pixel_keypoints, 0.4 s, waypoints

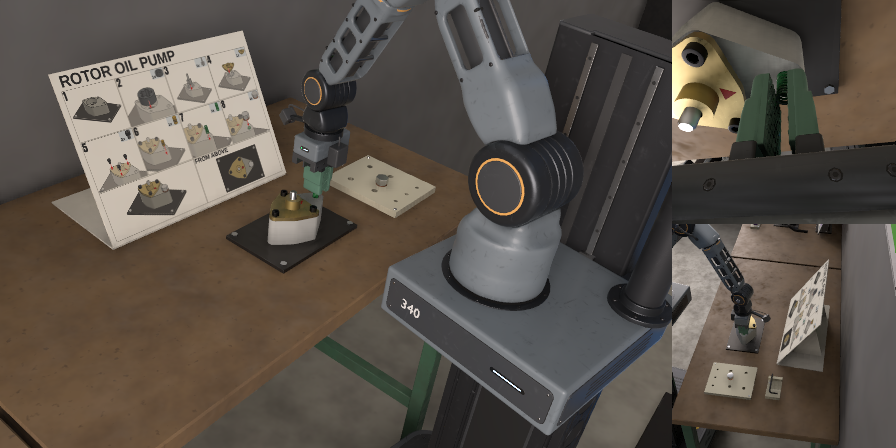R -35 -75 1296, -12 83 55, 61 -37 70, 10. Base. Camera 737, 11 -83 -55

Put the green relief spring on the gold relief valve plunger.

R487353502477443505483438500 B500500500
